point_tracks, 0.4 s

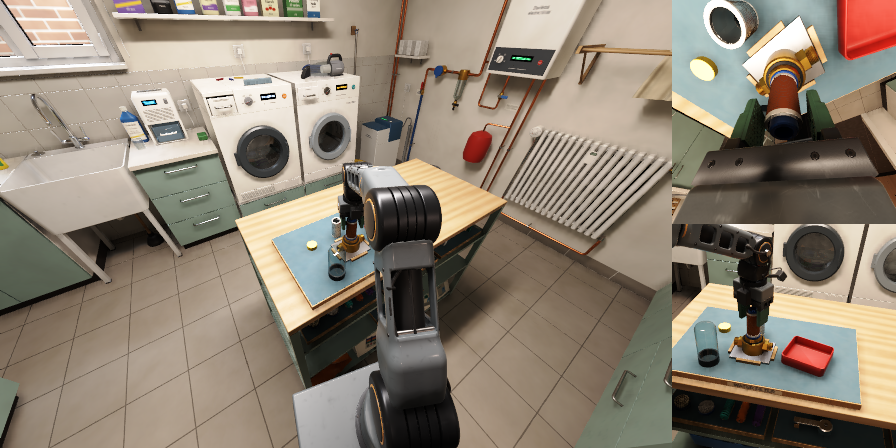R 56 -3 779, 0 75 66, 99 -9 11, 52. Camera 656, 0 -76 -66
0: (353.0, 193.2, 0.700)
1: (340.8, 223.2, 0.775)
2: (361.1, 221.2, 0.783)

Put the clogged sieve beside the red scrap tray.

0: (353.0, 193.2, 0.700)
1: (343.6, 222.9, 0.776)
2: (358.3, 221.5, 0.782)
